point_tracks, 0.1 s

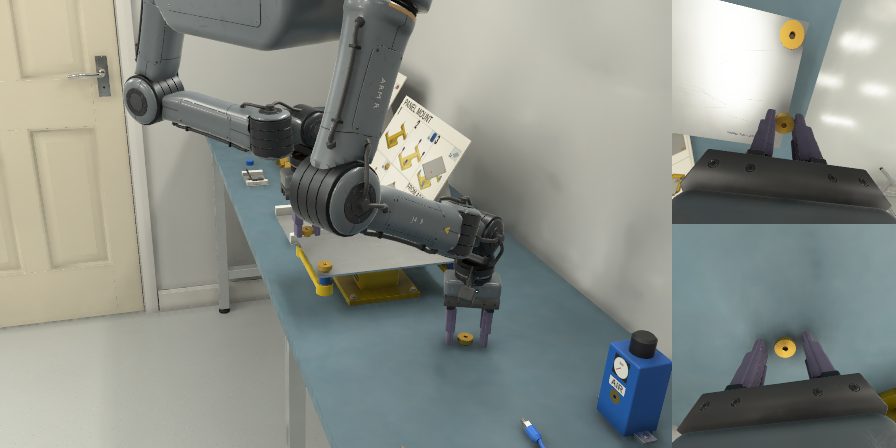R 235 203 1273, -2 92 40, -99 -6 9, 50. L -57 9 1387, -2 92 40, -96 9 -27, 25. Base. Camera 708, 2 -92 -40
0: (471.8, 276.7, 1.224)
1: (485.1, 337.1, 1.269)
2: (445.9, 334.2, 1.276)
10: (306.5, 169.8, 1.339)
11: (294.9, 228.7, 1.381)
12: (317.3, 226.5, 1.393)
base: (0.000, 0.000, 0.000)

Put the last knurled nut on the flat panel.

0: (471.7, 276.7, 1.224)
1: (485.0, 337.0, 1.269)
2: (445.8, 334.1, 1.276)
10: (303.2, 168.5, 1.352)
11: (299.1, 227.1, 1.394)
12: (307.0, 224.5, 1.406)
